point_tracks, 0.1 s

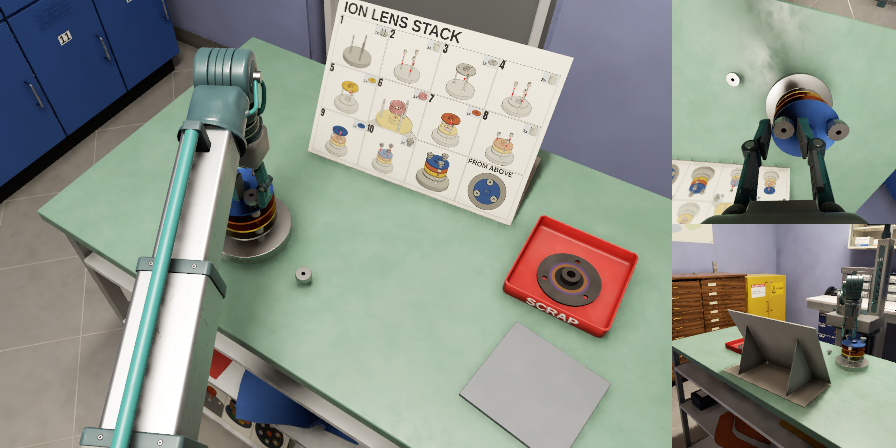R -136 -50 940, 3 62 78, -94 -25 24, 34. Camera 845, -3 -62 -78
0: (238.2, 136.3, 0.847)
1: (265.2, 196.0, 0.934)
2: (234.8, 187.9, 0.947)

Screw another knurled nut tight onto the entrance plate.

0: (238.2, 136.3, 0.847)
1: (265.4, 195.5, 0.935)
2: (234.5, 188.3, 0.946)
